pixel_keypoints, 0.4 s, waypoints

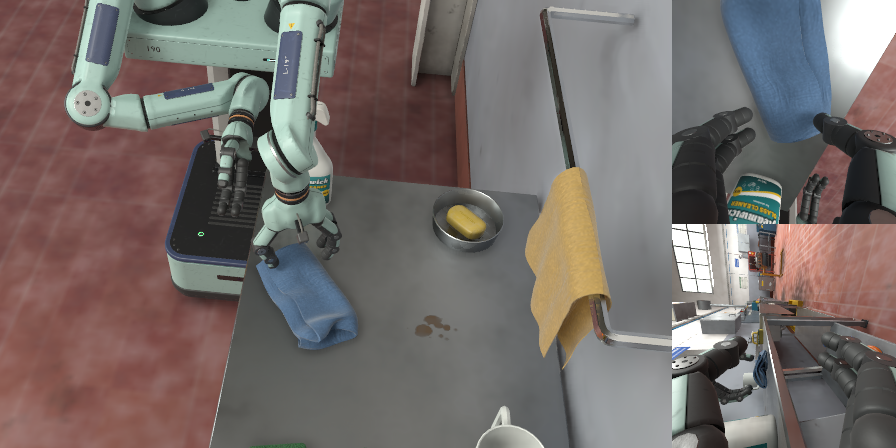R -238 -65 1550, -10 88 -47, -3 47 88, 96, tips 0 -60 177, 15 59 178, -15 59 178. L -72 55 1367, 2 62 79, -95 25 -18, 79, tips 0 51 177, 15 -51 178, -15 -51 178. Camera 2033, 5 -64 -77

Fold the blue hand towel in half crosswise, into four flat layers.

R400387500388432498393475502t500500500i500500500m500500500 L463487493439547499493546486t500501500i500500500m500500500
